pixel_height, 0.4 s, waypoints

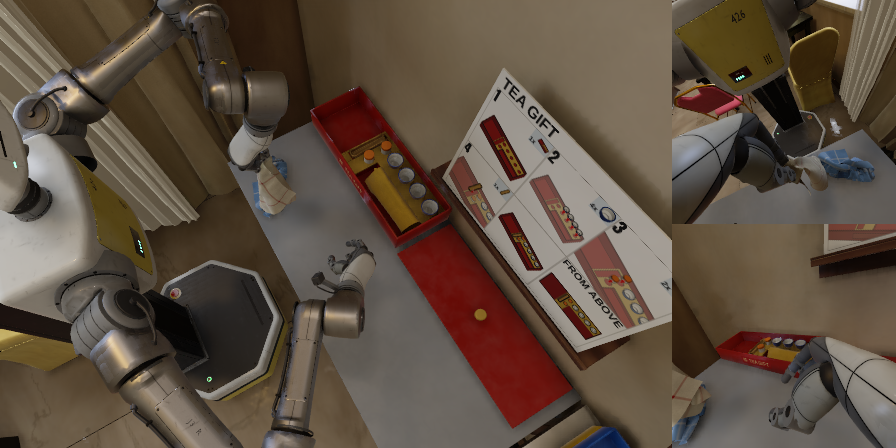R -48 986 349, -44 71 55, 78 0 62, 24, tips 14 22 134, 16 79 135, 7 47 80, -11 44 71. L -220 812 519, 18 94 27, 80 -31 51, 0, tips 17 -42 135, 19 -57 136, 7 -48 67, -11 -46 60. Base. Camera 1169, -6 92 39, 100 6 0

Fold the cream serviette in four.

R340250183499499499501t500500500i500501500m500500500r500500500 L260157357500525500500t502477491i503523490m500500500r500500500 B500500500
